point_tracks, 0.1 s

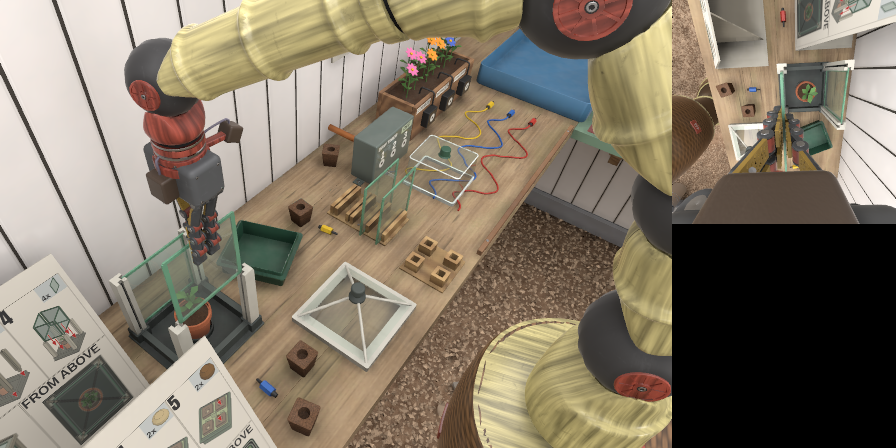R -199 33 752, -5 69 72, -80 -46 39, 2. Camera 879, 5 -69 -72
0: (187.6, 184.7, 0.666)
1: (206.0, 248.7, 0.748)
2: (195.7, 241.6, 0.757)

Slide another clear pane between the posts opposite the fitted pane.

0: (189.0, 187.7, 0.670)
1: (206.6, 250.7, 0.753)
2: (197.3, 244.3, 0.760)
